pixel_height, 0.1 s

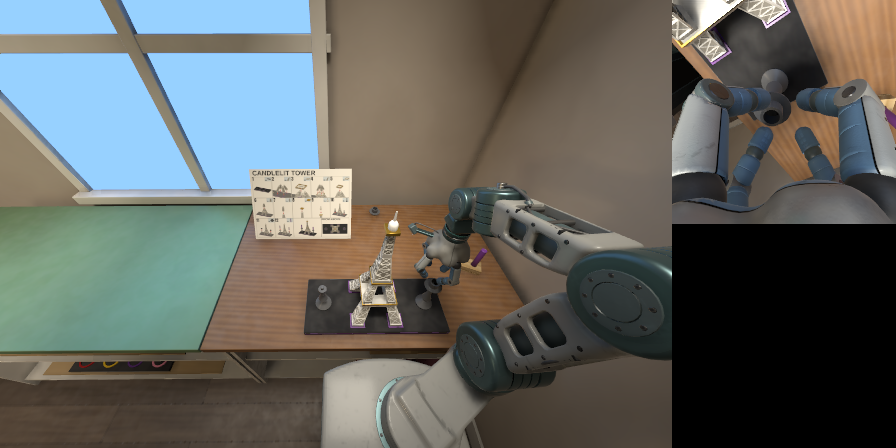R 293 568 371, 1 100 1, 96 -2 27, 43, tips 0 -31 157, 30 0 157, 0 31 157, -31 0 157. Base. Head 0 45. Camera 754, 0 71 71, 100 0 0

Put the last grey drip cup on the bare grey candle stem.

R425255189504519502501t500500500i501500500m500501500r500500500 B500500500
